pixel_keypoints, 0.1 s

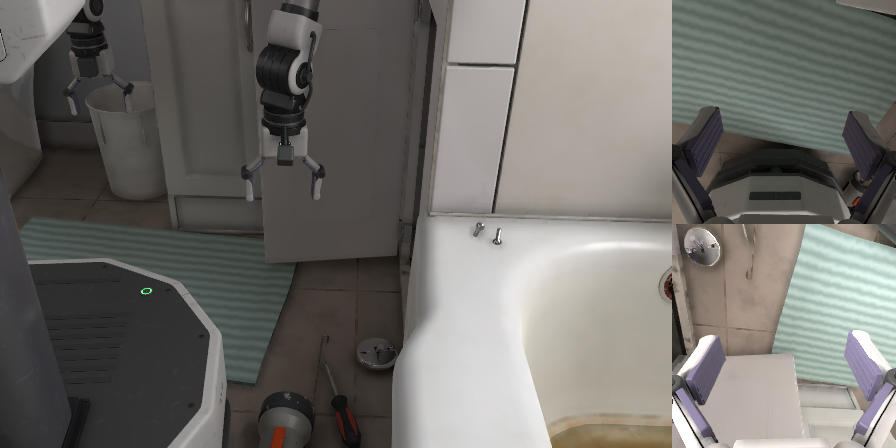R -89 -44 1095, -5 86 51, -99 3 -14, 96. L -481 -231 1354, 2 85 52, 100 -6 6, 96. Camera 896, 1 -84 -54

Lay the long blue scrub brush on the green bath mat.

R459381543487477540421481526 L248247503292327499236337502
